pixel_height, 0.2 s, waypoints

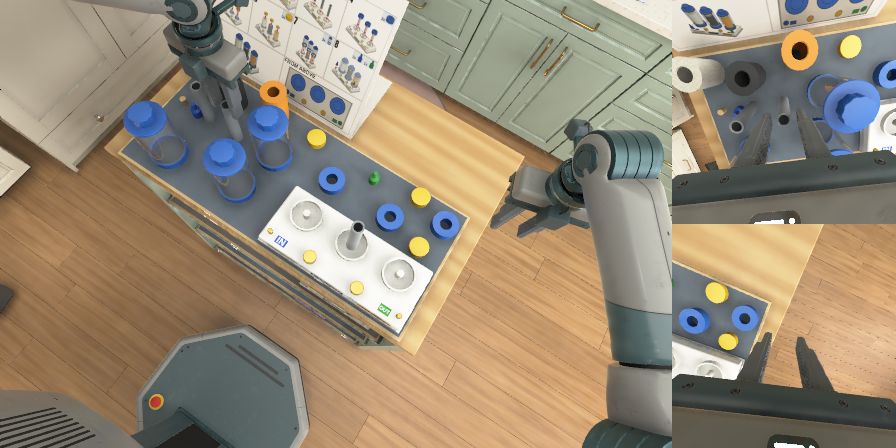R 353 654 211, 0 100 0, 95 0 -32, 39. L -180 654 449, 0 100 0, 83 0 -55, 40. Base. Camera 785, 5 95 30, 100 -5 0

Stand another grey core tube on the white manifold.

R509225131 L228113100500500500500 B500500500
